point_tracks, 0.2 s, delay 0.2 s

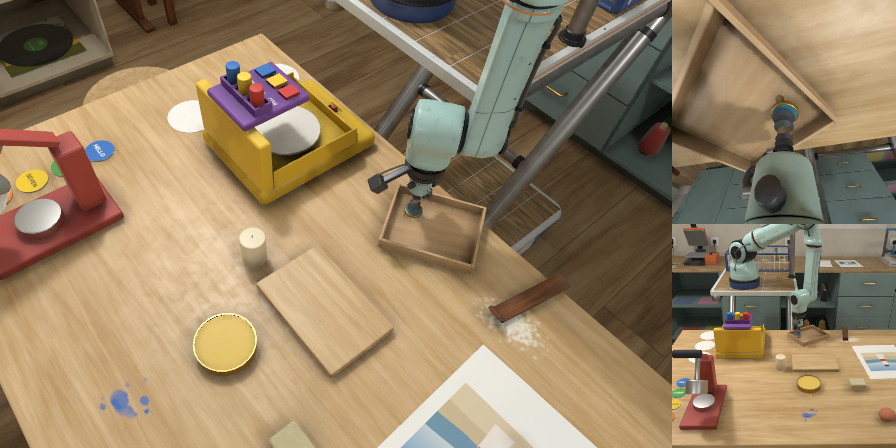R 144 -31 1004, -5 60 80, -63 -64 44, 40. Camera 797, 5 -60 -80
0: (425.0, 161.4, 0.908)
1: (424.4, 216.4, 0.991)
2: (402.0, 195.9, 1.017)

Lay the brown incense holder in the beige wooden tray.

0: (458.5, 165.4, 0.855)
1: (455.0, 223.1, 0.938)
2: (430.5, 201.4, 0.964)
